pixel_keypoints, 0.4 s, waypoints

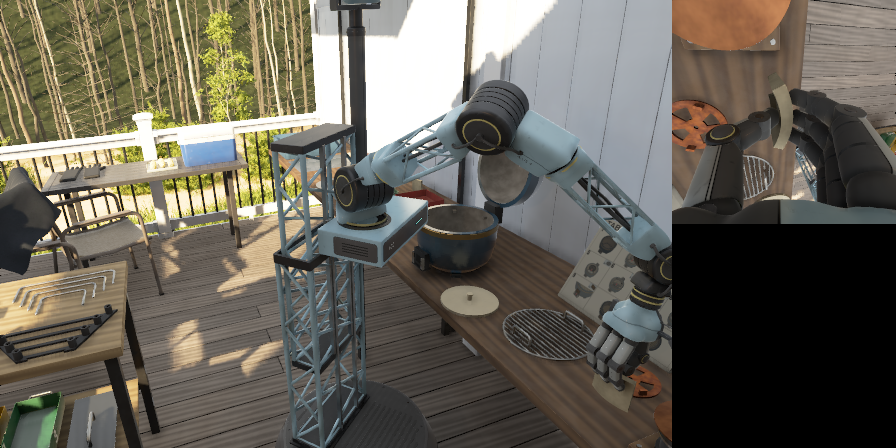R 623 334 1080, -19 93 30, -93 -7 -36, 11, tips 0 -17 175, 30 13 177, 0 17 178, -30 13 177. Base. Camera 894, -5 -92 -38

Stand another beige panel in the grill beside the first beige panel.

R764586565750656555747658555t500514494i500495498m500490496r500495498 B500500500
